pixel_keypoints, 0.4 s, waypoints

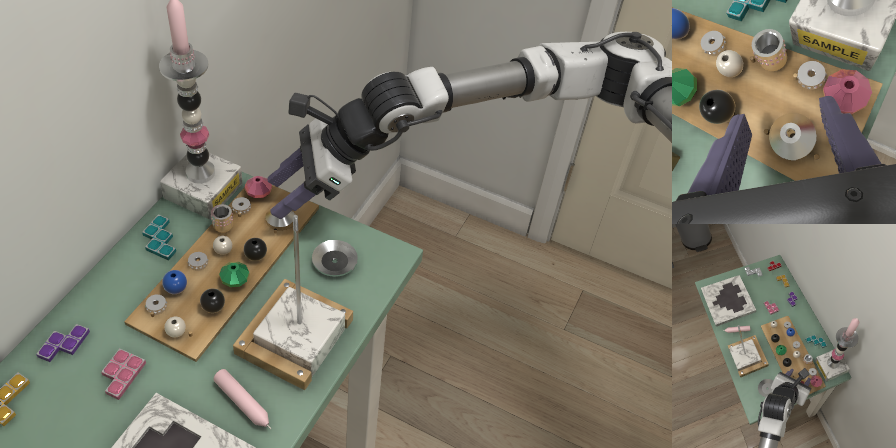R -83 -44 1254, -70 53 48, -12 -75 65, 54. Camera 977, 1 -66 -75

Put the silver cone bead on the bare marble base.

R500413524
